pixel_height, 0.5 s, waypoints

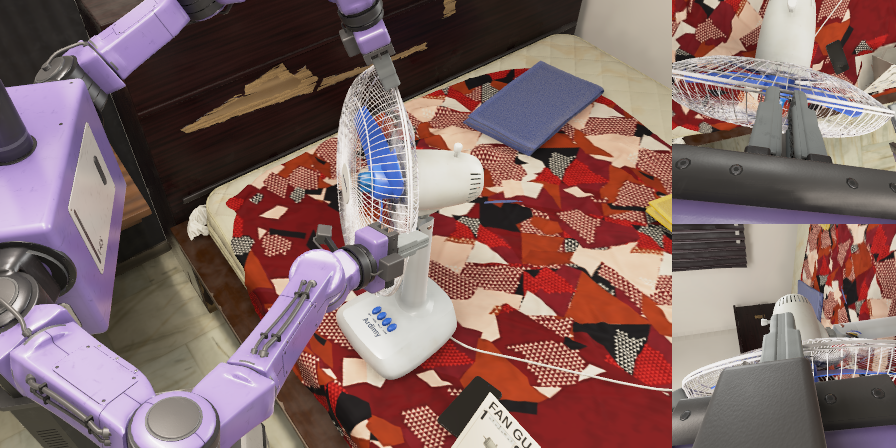R 85 816 709, 75 29 60, -9 94 -34, 0. L 50 655 937, 31 95 6, 17 0 -98, 11. Base. Camera 1361, -4 73 68, 100 6 0

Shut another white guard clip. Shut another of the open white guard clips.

R395255550500499500501 L383066728501500496511 B500500500
